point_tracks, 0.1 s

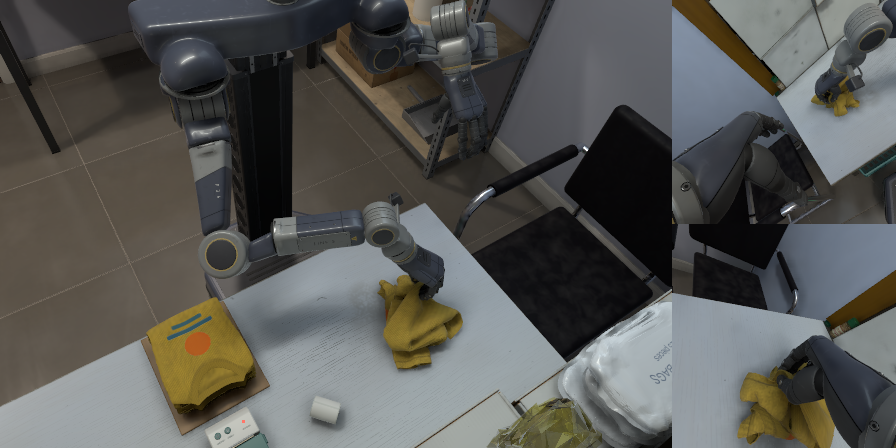R 185 130 1177, -7 59 80, 99 16 -3, 0, tips 15 46 121, 18 61 126, 4 59 125, -12 53 122, -28 55 109. L 248 -191 1145, -7 59 80, -45 -74 51, 96, tips 15 12 123, 21 -106 124, 4 -106 125, -13 -107 122, -28 -104 102. Base. Camera 1070, 7 -59 -80
0: (429.1, 251.4, 1.081)
1: (413.3, 280.3, 1.177)
2: (422.2, 281.7, 1.177)
3: (0.015, 0.046, 0.121)
4: (0.018, 0.061, 0.126)
5: (0.004, 0.059, 0.125)
6: (-0.012, 0.053, 0.122)
7: (-0.028, 0.055, 0.109)
10: (463.8, 91.4, 1.049)
11: (434.6, 118.2, 1.175)
12: (464.3, 153.0, 1.116)
13: (0.015, 0.012, 0.123)
14: (0.021, -0.106, 0.124)
15: (0.004, -0.106, 0.125)
16: (-0.013, -0.107, 0.122)
17: (-0.028, -0.104, 0.102)
base: (0.000, 0.000, 0.000)

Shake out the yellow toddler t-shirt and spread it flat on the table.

0: (430.9, 246.0, 1.064)
1: (414.6, 275.6, 1.161)
2: (423.6, 277.2, 1.160)
3: (0.019, 0.067, 0.109)
4: (0.019, 0.041, 0.118)
5: (0.004, 0.050, 0.121)
6: (-0.012, 0.054, 0.122)
10: (463.7, 91.4, 1.049)
11: (434.6, 118.2, 1.175)
12: (464.2, 153.0, 1.116)
